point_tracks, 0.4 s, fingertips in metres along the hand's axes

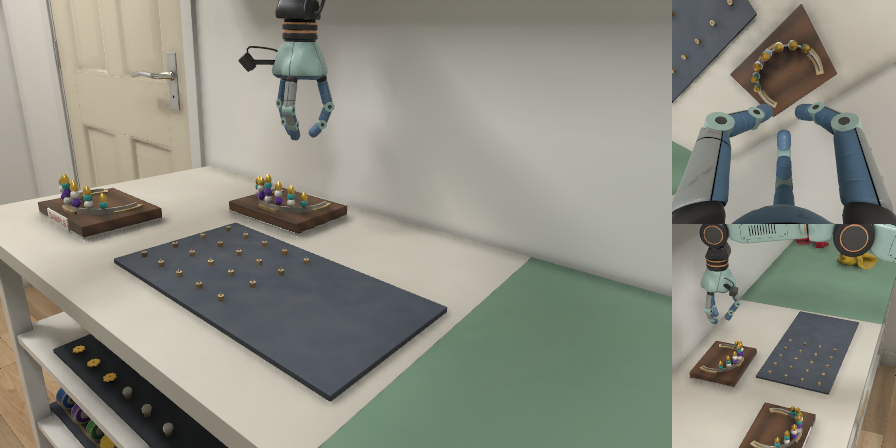R -65 -171 852, -3 93 37, 29 -35 89, 31, tips 0 -24 147, 20 12 147, -20 12 146. Base. Camera 303, 4 -94 -35
0: (299.0, 58.3, 0.808)
1: (294.0, 131.0, 0.830)
2: (304.1, 126.2, 0.875)
3 thumb: (0.000, -0.024, 0.147)
4 index: (0.020, 0.012, 0.147)
5 middle: (-0.020, 0.012, 0.146)
base: (0.000, 0.000, 0.000)

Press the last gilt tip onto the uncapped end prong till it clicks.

0: (298.3, 58.6, 0.813)
1: (294.1, 130.8, 0.836)
2: (304.1, 125.8, 0.881)
4 index: (0.020, 0.012, 0.146)
